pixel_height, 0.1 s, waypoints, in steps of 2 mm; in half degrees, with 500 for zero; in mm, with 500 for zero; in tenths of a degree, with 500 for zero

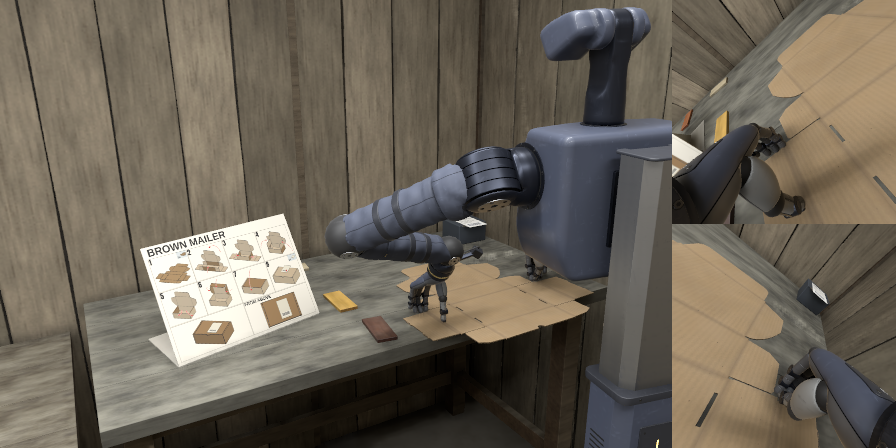R 576 708 1652, -1 100 5, -28 -5 96, 0, tips 13 47 121, 20 50 125, 3 50 125, -12 51 122, -28 53 109. L 233 702 1429, 4 99 -10, 44 -11 -89, 75, tips 15 -2 124, 21 -92 125, 4 -92 125, -12 -92 122, -27 -93 108. Base. Camera 1522, -1 30 96, 100 4 0

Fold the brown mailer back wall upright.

R533275412499502500501t506523488i500484493m501492496r500500500l500500500 L429310415500502499499t500500501i500500501m500500500r500500500l500499500 B500500500
